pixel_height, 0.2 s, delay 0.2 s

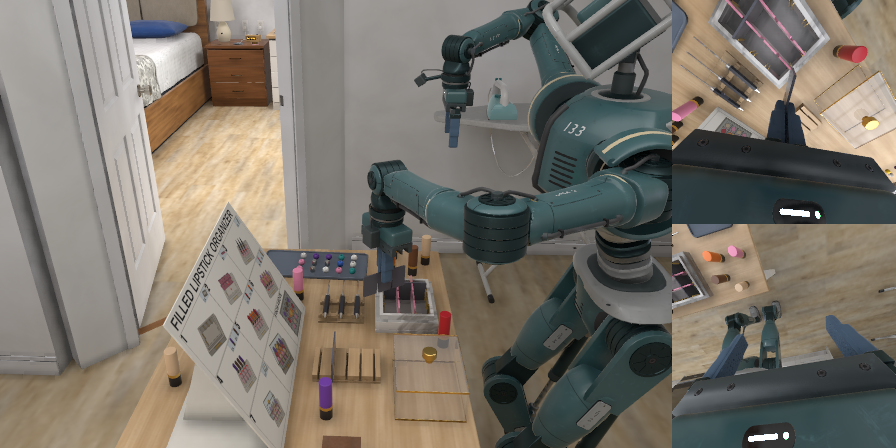R 284 431 1369, 0 100 0, 9 0 100, 110. L 91 593 967, -1 100 0, 48 0 -88, 2. Base. Camera 736, -1 44 90, 100 1 0

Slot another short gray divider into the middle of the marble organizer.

R450134305 L403265122500558500498 B500500500
